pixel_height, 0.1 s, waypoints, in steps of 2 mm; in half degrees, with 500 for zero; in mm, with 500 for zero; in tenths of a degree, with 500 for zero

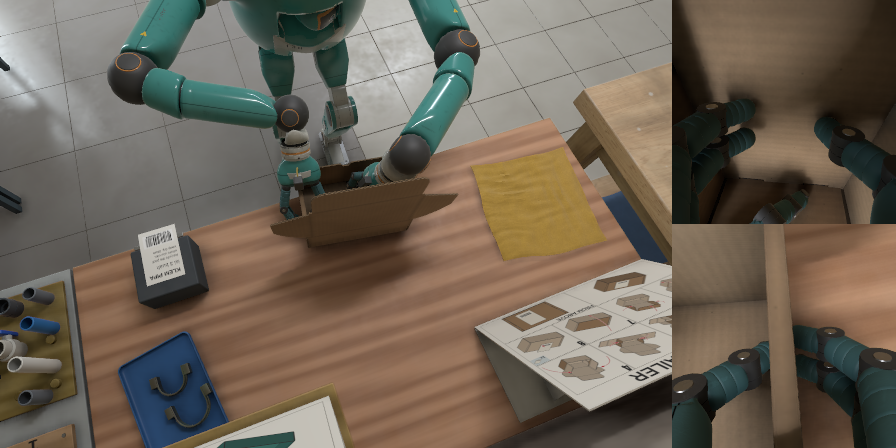R -59 838 333, 9 75 -65, -99 -1 -16, 5, tips 0 -11 143, 12 10 144, -12 11 144. L 58 843 373, -34 94 0, 16 6 -98, 41, tips 0 30 146, 12 -28 147, -12 -28 147. Base. Camera 1646, 1 93 36, 100 -1 0

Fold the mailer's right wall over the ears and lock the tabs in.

R305223396498501501495t500505498i500494498m500494498 L357206393501499499501t500500500i500497502m500500500 B500501500
